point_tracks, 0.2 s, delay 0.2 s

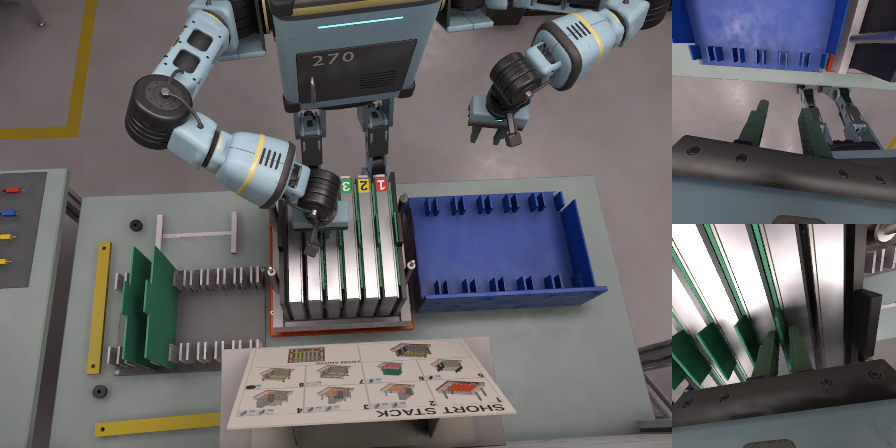R -33 20 1177, -1 36 93, -100 4 -3, 14. L 327 -189 1174, 0 37 93, -99 -11 4, 39. Base. Camera 2119, 1 -37 -93
0: (319.1, 210.9, 1.065)
1: (328.0, 231.7, 1.177)
2: (312.3, 232.3, 1.176)
10: (500.4, 105.2, 1.062)
11: (471.0, 135.3, 1.175)
12: (497.9, 138.0, 1.173)
base: (0.000, 0.000, 0.000)

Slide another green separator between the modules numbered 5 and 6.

0: (318.3, 206.4, 1.044)
1: (327.5, 228.1, 1.156)
2: (311.6, 228.8, 1.155)
